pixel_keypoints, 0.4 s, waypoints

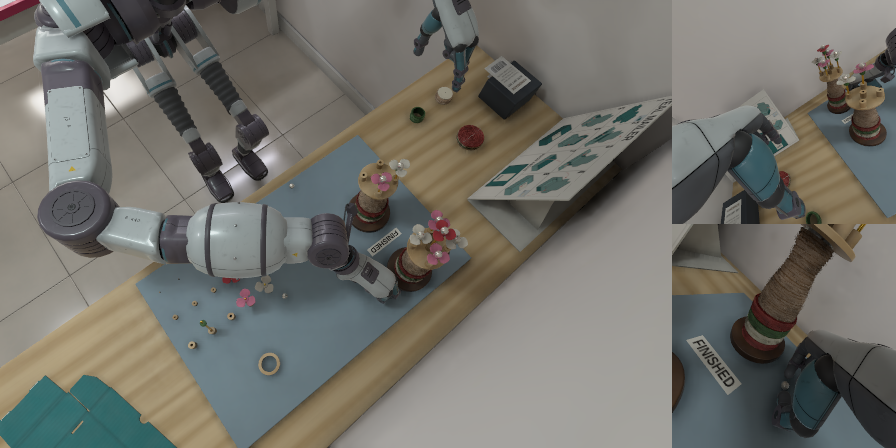R 84 151 949, -4 35 94, 85 50 -15, 13, tips 24 34 133, 26 82 136, 9 54 93. L 222 -342 834, -4 34 94, -62 -75 25, 68, tips 22 2 154, 21 -118 155, 9 -54 92. Base. Camera 949, 4 -34 -94

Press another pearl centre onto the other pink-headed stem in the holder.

R539573503526584503539596502t500500500i500500500m500500499 L619194500588246499614282501t500500500i500500500m500500500 B500500500
